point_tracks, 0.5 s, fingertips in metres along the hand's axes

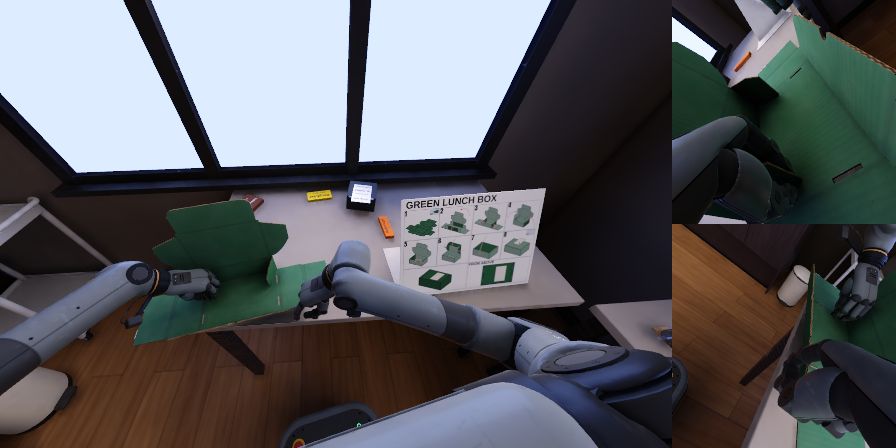R -41 232 596, 15 69 71, -99 9 12, 0, tips 35 77 95, 30 110 121, 6 40 65, -13 38 59. L -384 214 672, -5 57 82, -91 32 -28, 0, tips 18 -40 122, 24 -54 123, 6 -54 122, -13 -52 120. Base. Head -14 46. Camera 1428, 0 -70 -72
0: (309.3, 288.3, 0.512)
1: (323.3, 310.0, 0.595)
2: (316.0, 310.3, 0.598)
3 thumb: (0.035, 0.077, 0.095)
4 index: (0.030, 0.110, 0.121)
5 middle: (0.006, 0.040, 0.065)
6 ring: (-0.013, 0.038, 0.059)
10: (187.3, 279.8, 0.573)
11: (203.3, 295.9, 0.669)
12: (210.4, 293.2, 0.674)
13 thumb: (0.018, -0.040, 0.122)
14 index: (0.024, -0.054, 0.123)
15 middle: (0.006, -0.054, 0.122)
16 ring: (-0.013, -0.052, 0.120)
base: (0.000, 0.000, 0.000)
head: (-0.251, 0.801)

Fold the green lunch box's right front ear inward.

0: (302.9, 271.7, 0.558)
1: (316.8, 293.8, 0.642)
2: (310.0, 294.3, 0.644)
4 index: (0.030, 0.111, 0.120)
5 middle: (0.006, 0.040, 0.064)
6 ring: (-0.013, 0.037, 0.059)
10: (190.6, 283.6, 0.588)
11: (205.5, 299.3, 0.682)
12: (212.6, 296.6, 0.688)
13 thumb: (0.021, -0.067, 0.109)
14 index: (0.023, -0.040, 0.117)
15 middle: (0.006, -0.051, 0.121)
16 ring: (-0.013, -0.049, 0.119)
